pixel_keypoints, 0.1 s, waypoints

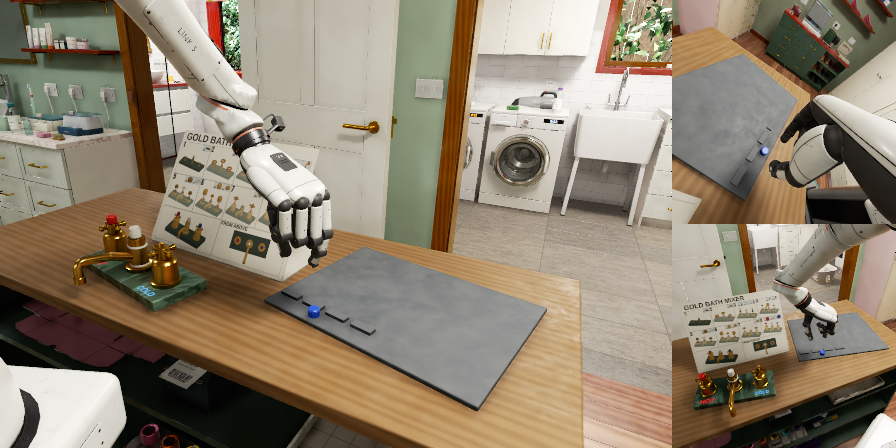R -65 49 785, -1 93 37, 83 22 -51, 24, tips 22 35 177, 21 98 178, 9 62 105, -14 57 93, -31 56 84. Base. Camera 464, 2 -93 -36

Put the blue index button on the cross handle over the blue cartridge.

R471460504464550503480559504t500500500i499499500m500500499r500500499l500500500 B499500500
